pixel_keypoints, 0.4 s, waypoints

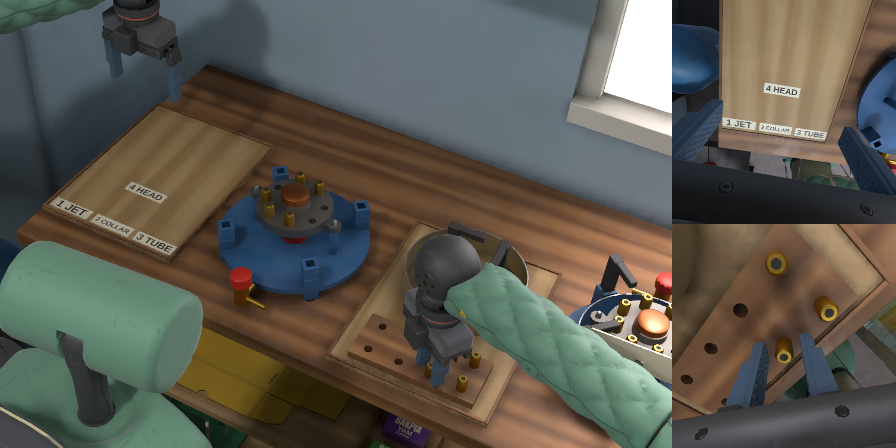R 137 208 1464, -4 72 69, 45 63 -64, 30. L -308 -231 1634, -4 73 69, 85 38 -35, 110. Camera 1188, 4 -73 -69

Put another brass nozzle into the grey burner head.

R603630501589705494597720507 L303190500
